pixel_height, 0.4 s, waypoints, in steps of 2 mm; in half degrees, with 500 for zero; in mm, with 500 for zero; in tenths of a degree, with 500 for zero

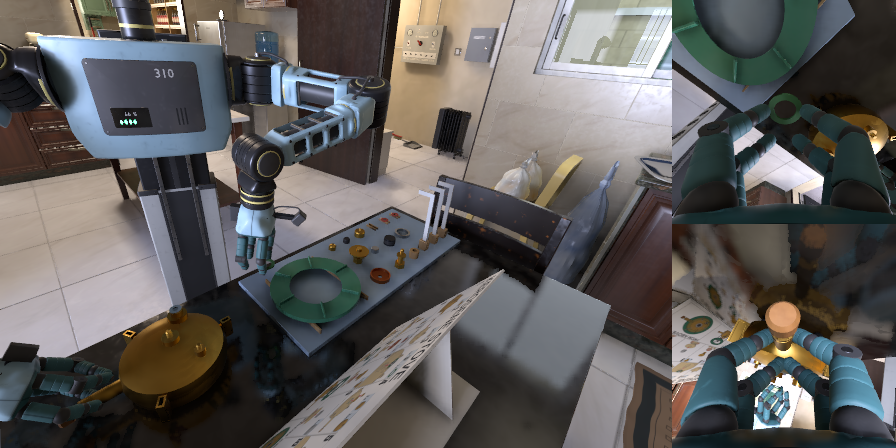R -350 484 281, 69 63 36, -66 34 67, 15, tips 18 -16 130, 19 15 130, -19 5 131, -19 -5 131. L -142 391 502, -9 100 1, -1 1 -100, 30, tips 19 24 131, 19 -22 131, -19 -17 129, -19 17 129. Base. Camera 1302, 3 51 86, 100 -5 0

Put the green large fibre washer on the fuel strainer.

R095387409500500500485t500512496i500478489m500478488r500522488 L169286453500492501486t500497499i500506499m500499500r500501500 B500500500
